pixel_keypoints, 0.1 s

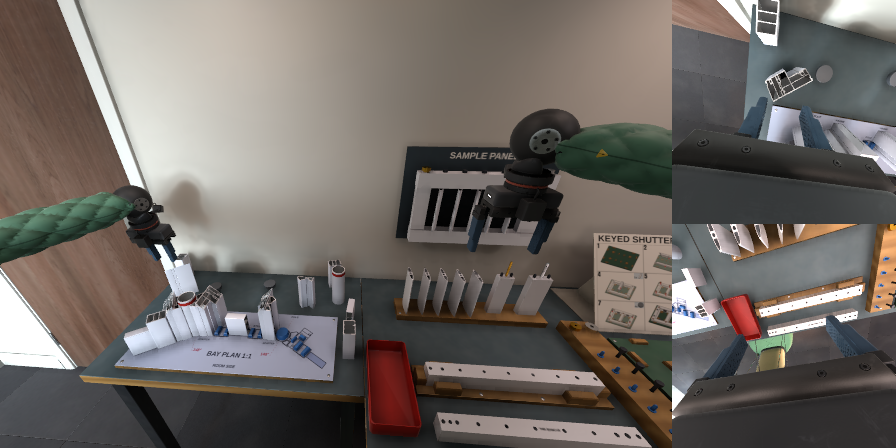R 339 44 496, 0 89 46, 100 3 -6, 110. L -554 107 794, 2 81 59, 100 4 -8, 46. Base. Camera 641, 0 -89 -46

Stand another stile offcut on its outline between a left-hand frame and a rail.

R685447501 L321498577345540574326540567
